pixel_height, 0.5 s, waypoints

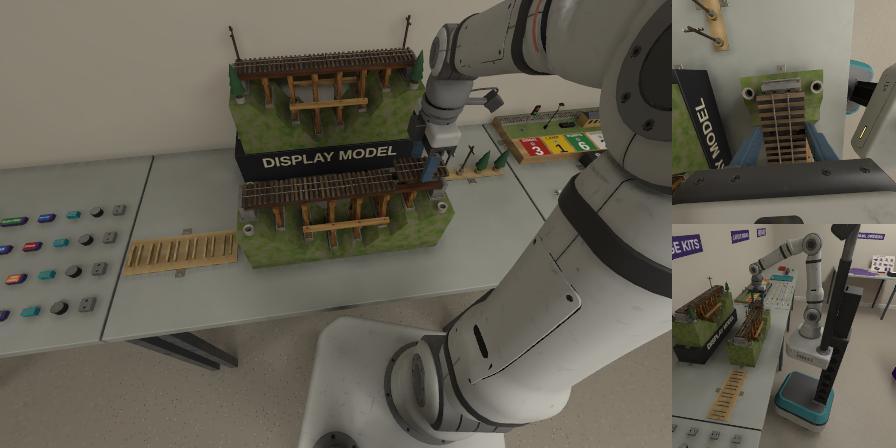R 180 436 438, 0 100 0, 13 0 -99, 58. Base. Head 10 57. Camera 672, 0 84 55, 100 0 0

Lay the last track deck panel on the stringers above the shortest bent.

R418168226500500500492 B500500500
